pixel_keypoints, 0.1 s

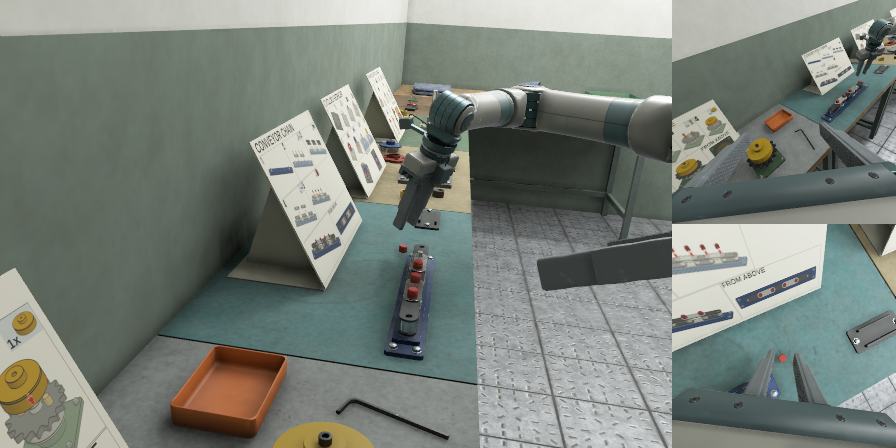R 152 -7 1329, -28 80 52, 71 -19 68, 34. L 214 31 509, -69 19 70, 70 -7 71, 128. Base. Camera 488, 6 -94 -32

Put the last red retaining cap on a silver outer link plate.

R587438505 L892518500 B500500500
